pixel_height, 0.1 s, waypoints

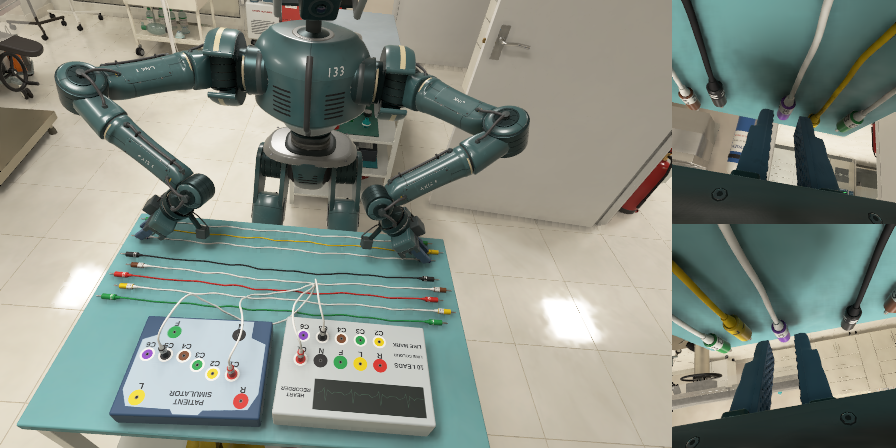R -404 680 616, -72 69 4, -4 2 -100, 19. L 275 680 591, 67 74 -3, 4 0 100, 20. Base. Camera 708, 6 71 70, 100 -9 0

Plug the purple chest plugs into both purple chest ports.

R143232020500500500501 L422256019500500500500 B499500500
